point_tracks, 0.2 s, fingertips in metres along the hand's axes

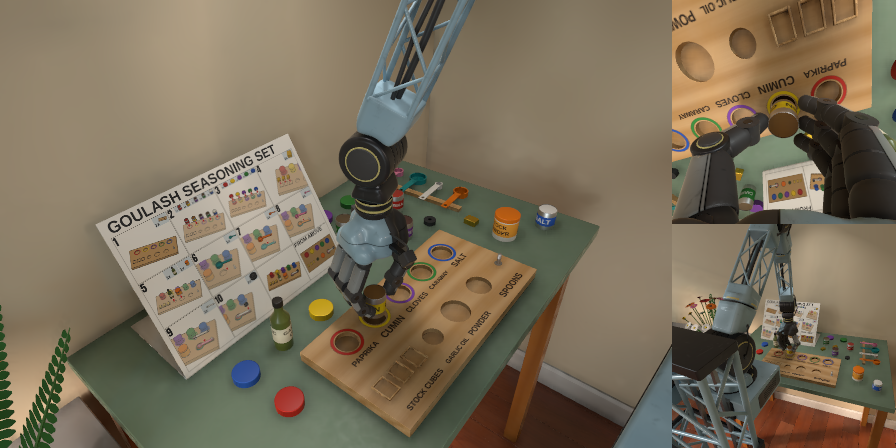R 69 122 865, 5 82 57, -88 30 -36, 39, tips 0 -33 176, 30 26 178, 0 29 178, -30 26 178. Camera 686, -5 -82 -58
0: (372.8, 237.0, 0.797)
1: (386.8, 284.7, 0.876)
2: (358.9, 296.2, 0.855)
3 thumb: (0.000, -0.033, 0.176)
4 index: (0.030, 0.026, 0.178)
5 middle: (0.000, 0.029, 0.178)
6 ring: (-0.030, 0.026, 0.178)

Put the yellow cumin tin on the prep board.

0: (372.8, 239.9, 0.800)
1: (383.2, 288.7, 0.877)
2: (362.5, 297.2, 0.861)
3 thumb: (0.000, -0.031, 0.176)
4 index: (0.030, 0.027, 0.178)
5 middle: (0.000, 0.026, 0.177)
6 ring: (-0.030, 0.027, 0.178)
